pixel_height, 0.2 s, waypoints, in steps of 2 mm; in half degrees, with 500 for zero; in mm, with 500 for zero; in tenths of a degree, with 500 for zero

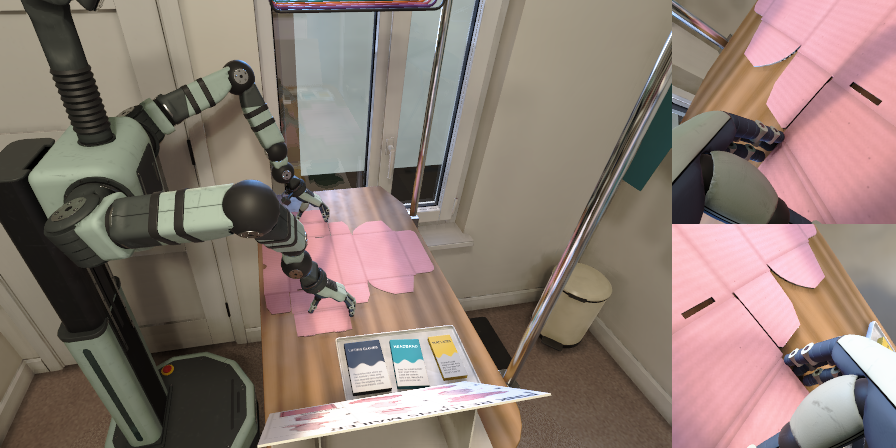R -4 785 672, -9 100 -2, 98 9 18, 81, tips 12 -11 103, 18 90 104, 3 92 104, -11 90 102. L -73 785 1058, -8 100 -2, -98 -8 -19, 81, tips 13 11 103, 18 -89 104, 4 -93 105, -11 -90 102. Base. Camera 1661, 1 60 80, 100 -1 0

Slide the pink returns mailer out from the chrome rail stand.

R325309437500500502500t500500500i500498500m500492502r500500500 L307219437500500502500t500500500i500501501m500508502 B459501500
